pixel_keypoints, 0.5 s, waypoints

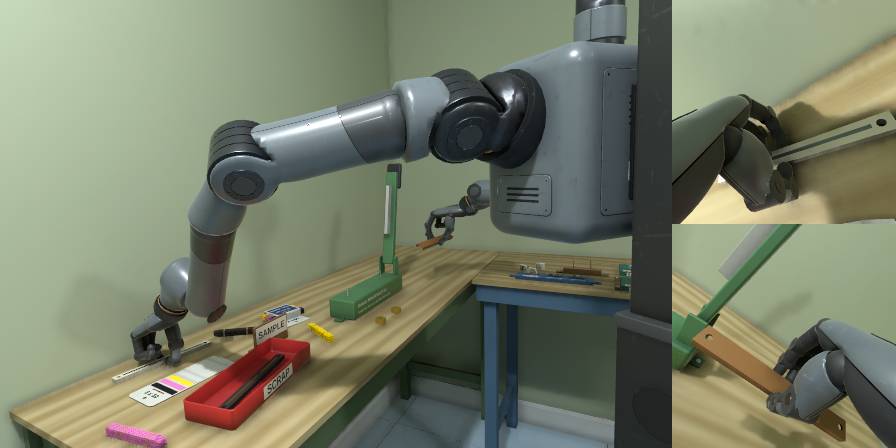R 323 46 1400, -24 91 33, -75 -39 53, 20, tips 17 25 124, 25 62 125, 6 62 124, -14 43 57. L -367 296 912, 7 99 15, 92 0 -39, 7, tips 17 -29 107, 25 -61 109, 6 -44 75, -13 -40 67. Camera 392, -5 -99 -13

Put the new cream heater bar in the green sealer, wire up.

R609469500601522503594517497t501512497i499493498m500495499r500500500 L320627500331709501323708499t501493498i499508497m500500497r500500497
